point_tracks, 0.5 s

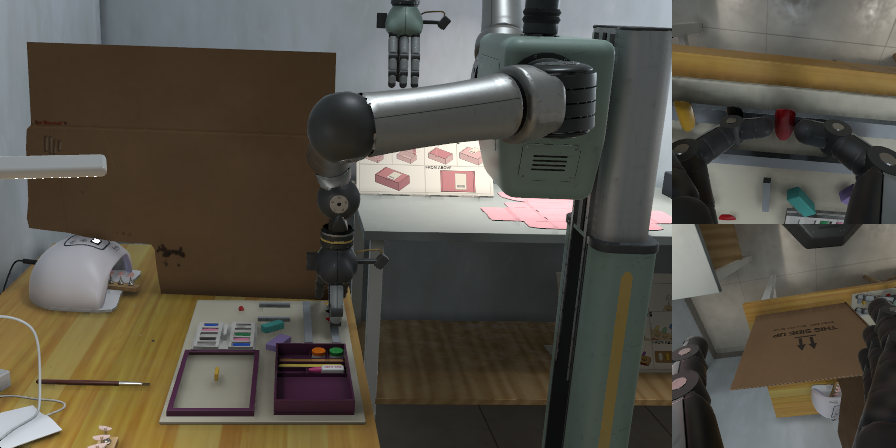R 139 -313 1650, -3 96 26, -2 26 -96, 126, tips 0 -75 145, 23 74 147, 0 74 147, -23 74 147. L -4 178 1433, -4 96 29, 6 30 -95, 15, tips 0 17 128, 23 -102 129, 0 -16 130, -23 -102 129. Base. Camera 565, 3 -96 -27
0: (403.3, 18.1, 1.619)
1: (398.3, 73.7, 1.721)
2: (402.4, 79.2, 1.580)
3: (0.000, -0.075, 0.145)
4: (0.023, 0.074, 0.147)
5: (0.000, 0.074, 0.147)
6: (-0.023, 0.074, 0.147)
10: (335.2, 258.3, 1.398)
11: (333.4, 323.4, 1.417)
12: (332.2, 315.5, 1.450)
13: (0.000, 0.017, 0.128)
14: (0.023, -0.102, 0.129)
15: (0.000, -0.016, 0.130)
16: (-0.023, -0.102, 0.129)
base: (0.000, 0.000, 0.000)

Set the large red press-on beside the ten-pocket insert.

0: (403.1, 18.1, 1.618)
1: (398.1, 73.7, 1.721)
2: (402.2, 79.2, 1.580)
10: (335.2, 258.9, 1.399)
11: (333.4, 322.8, 1.422)
12: (332.5, 317.1, 1.446)
13: (0.000, 0.015, 0.128)
14: (0.023, -0.101, 0.130)
15: (0.000, -0.010, 0.130)
16: (-0.023, -0.102, 0.130)
